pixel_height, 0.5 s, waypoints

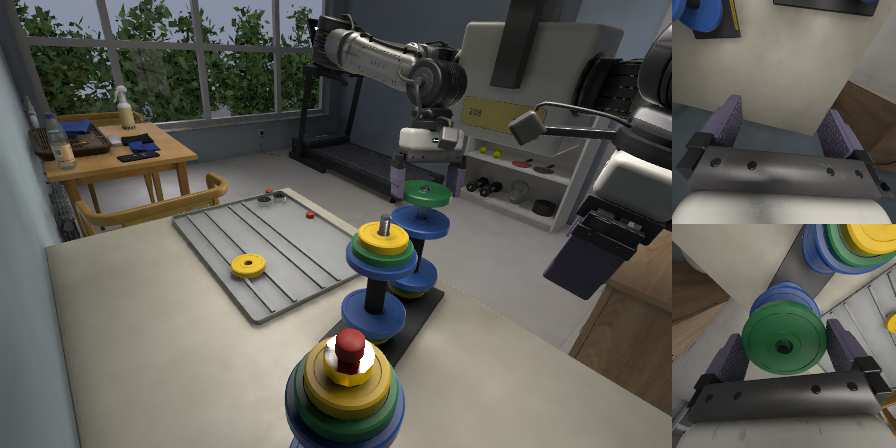R 172 226 560, 3 98 -19, -99 0 -16, 94. L 251 171 278, -13 99 12, 66 0 75, 94. Base. Camera 479, 3 48 88, 100 -6 0

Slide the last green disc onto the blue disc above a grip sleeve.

R421207216500500500460 L581253308 B500500500
